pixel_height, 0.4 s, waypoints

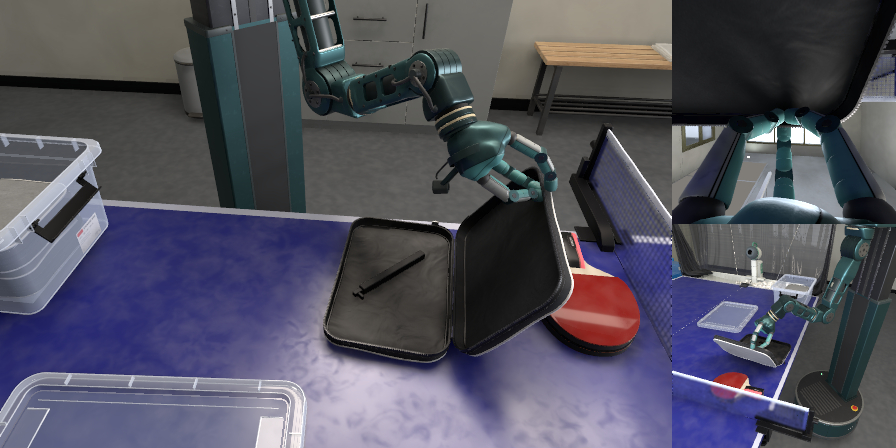R 313 415 598, 85 48 -21, 44 -44 78, 2, tips 0 -7 153, 7 4 152, -11 6 154. Camera 601, 0 63 78, 100 0 0

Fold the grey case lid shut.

R496168211492499466498t500506497i495497497m510494495
